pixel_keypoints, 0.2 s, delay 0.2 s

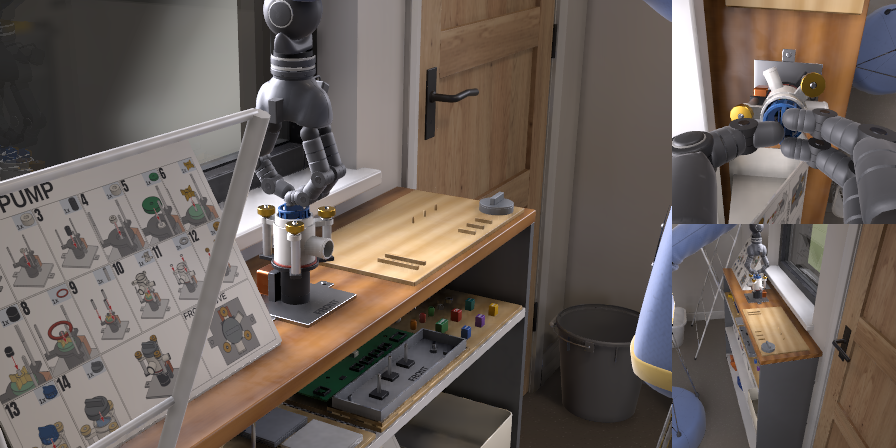R -59 -34 1399, -1 93 36, 85 20 -49, 0, tips 0 -12 159, 15 8 160, -15 8 160. Camera 1427, 0 -95 -32

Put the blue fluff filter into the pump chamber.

R457355503450475504465480503t500504498i500498499m500498499
